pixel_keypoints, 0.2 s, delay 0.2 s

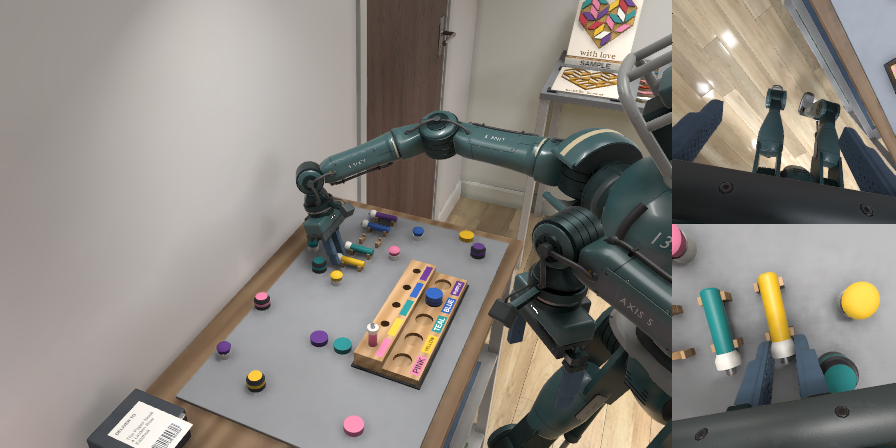R 4 76 1465, 30 86 41, -44 51 -74, 21. L 270 188 826, 3 83 56, -28 -53 80, 110. Base. Camera 913, -3 -83 -56

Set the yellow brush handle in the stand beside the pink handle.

R487471485503533485499540495 L716607500 B500500500
